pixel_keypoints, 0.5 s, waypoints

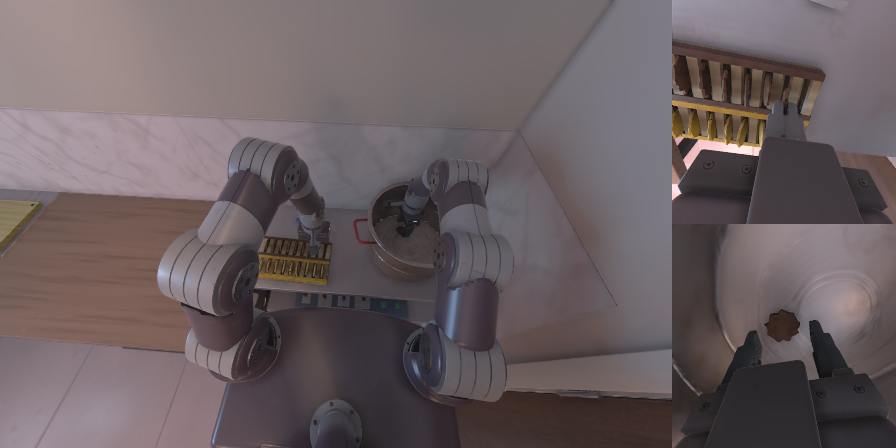R 261 11 925, 0 55 83, 13 83 -55, 59. L -68 72 826, 0 54 84, 99 9 -6, 4. Base. Camera 1615, 0 -55 -84

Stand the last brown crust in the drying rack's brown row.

R573480521562494518568520519 L477509530482535527478535526 B500500500
